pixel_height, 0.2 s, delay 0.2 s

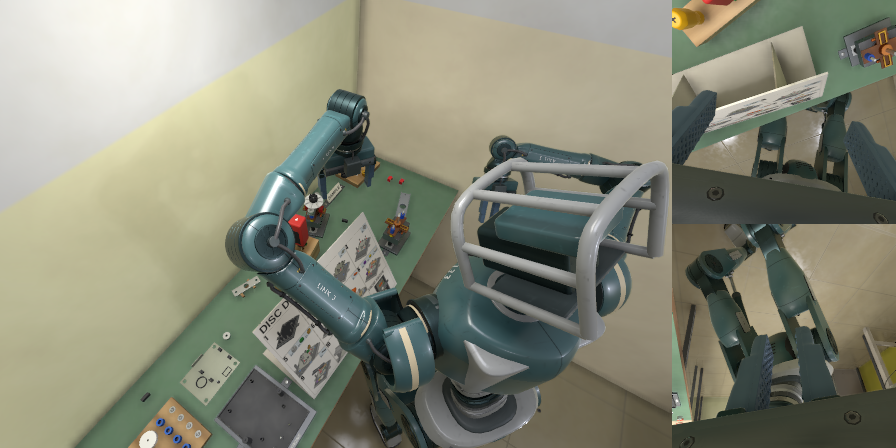R 441 763 589, -3 87 -50, 100 0 -5, 20. L 16 559 530, 0 100 0, 94 0 34, 102. Base. Camera 958, -1 80 60, 100 1 0

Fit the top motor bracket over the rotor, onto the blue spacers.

R486217195 L307210334500492500500
